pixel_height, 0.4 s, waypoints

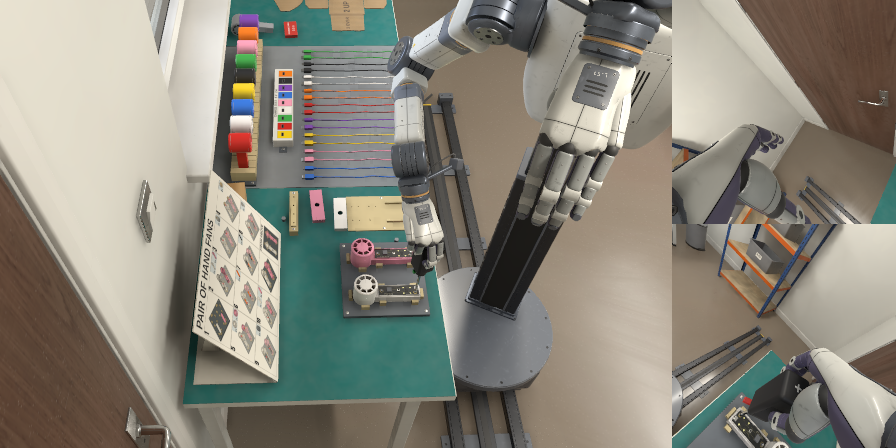R 227 1119 766, 3 100 -1, 30 -2 -95, 36, tips 13 21 124, 23 71 125, 5 72 125, -10 43 55, -22 41 51. L 244 507 454, 0 100 0, 41 0 91, 96, tips 15 12 123, 21 -106 124, 4 -106 125, -13 -107 122, -28 -104 102. Base. Camera 1342, 2 80 60, 100 -2 0

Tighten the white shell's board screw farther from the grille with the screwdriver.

R424252216501500500485t503534488i498482495m500483494r500500500l501499501 L540174833500500500500 B500500500
